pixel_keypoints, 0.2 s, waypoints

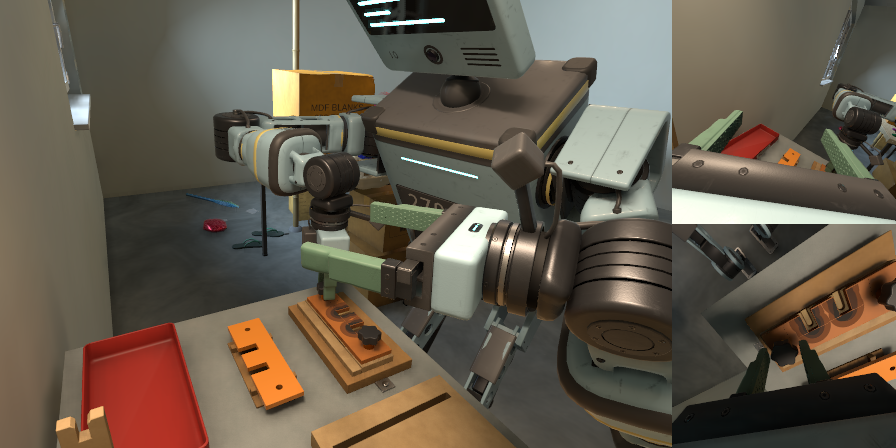R -17 112 728, -5 92 38, 22 38 -90, 42. L 16 8 363, -85 -17 50, 53 -31 79, 110. Base. Camera 453, 4 -92 -38

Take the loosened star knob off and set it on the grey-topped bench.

R492501501494578500484603501 L653553499 B500500500
